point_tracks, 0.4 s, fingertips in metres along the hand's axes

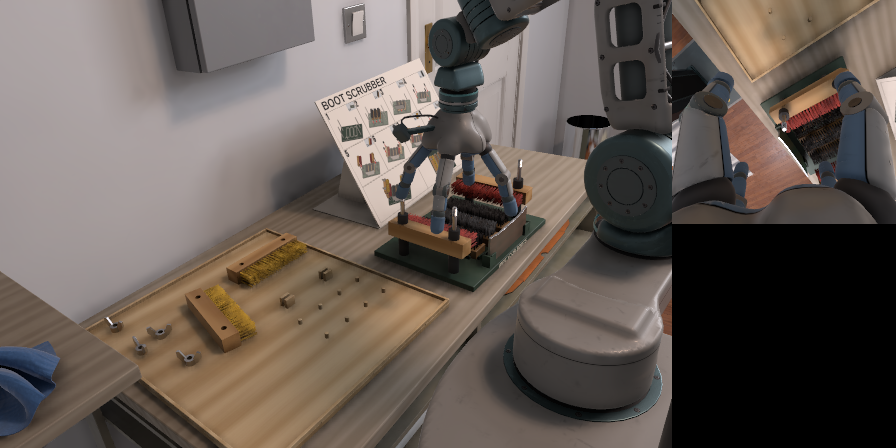R 201 -43 940, 7 87 48, 45 -46 77, 160, tips 0 -93 157, 94 0 157, 0 93 158, -94 0 157. Base. Camera 584, -8 -88 -47
0: (455.9, 130.4, 0.882)
1: (436.9, 222.2, 0.871)
2: (467.5, 176.8, 1.010)
3 thumb: (0.000, -0.093, 0.157)
4 index: (0.094, 0.000, 0.157)
5 middle: (0.000, 0.093, 0.158)
6 ring: (-0.094, 0.000, 0.157)
base: (0.000, 0.000, 0.000)

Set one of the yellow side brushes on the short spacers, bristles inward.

0: (444.5, 113.1, 0.873)
1: (428.8, 202.9, 0.869)
2: (454.6, 164.3, 0.993)
3 thumb: (0.000, -0.077, 0.158)
4 index: (0.078, 0.000, 0.157)
5 middle: (0.000, 0.077, 0.157)
6 ring: (-0.078, 0.000, 0.158)
